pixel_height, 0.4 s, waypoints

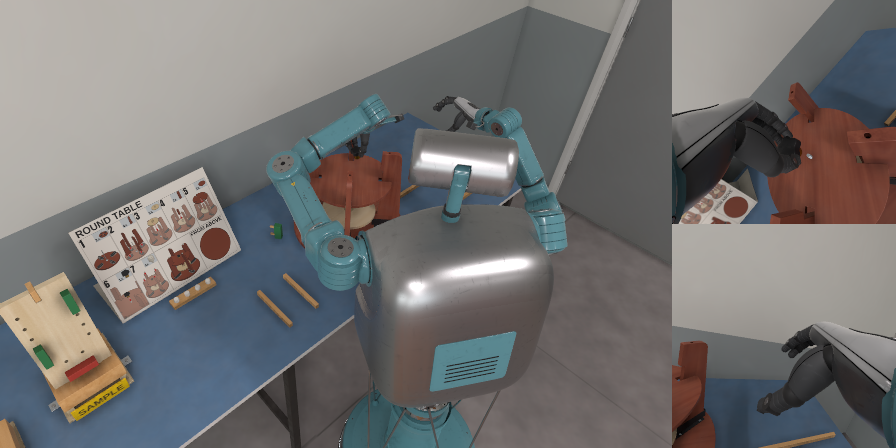R 340 837 1326, -59 74 31, -14 -47 87, 81, tips 15 -2 124, 21 95 126, 4 94 125. L 79 883 1234, 4 100 2, 50 -1 -86, 25, tips 15 -26 124, 22 -65 125, 4 -66 125. Base. Camera 1216, 1 70 72, 100 -2 0

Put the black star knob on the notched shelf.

R440120379500500500499t500500500i500500500m500500500 L350159281498477504485t501488498i499508498m500503500
